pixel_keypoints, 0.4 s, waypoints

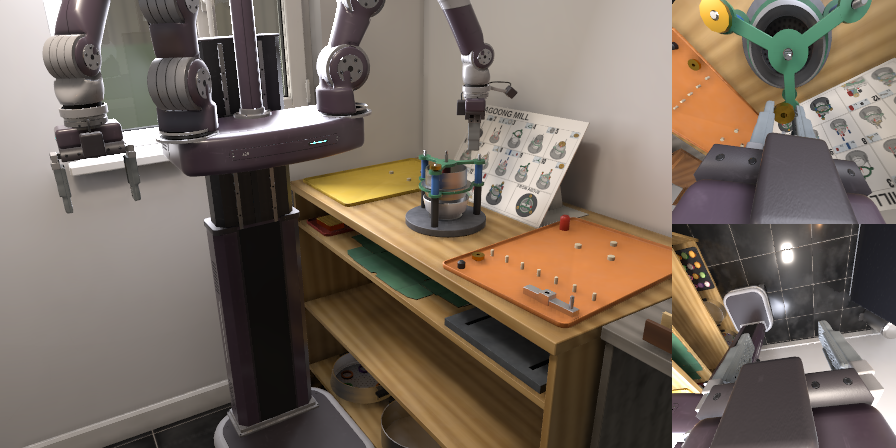R -386 -43 917, 5 93 36, -88 21 -42, 94. L 362 -210 1459, 5 93 37, 23 -37 90, 28. Base. Camera 572, -5 -93 -36

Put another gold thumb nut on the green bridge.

R252352500303450500230470500 L642314506639380497639384515 B500500500
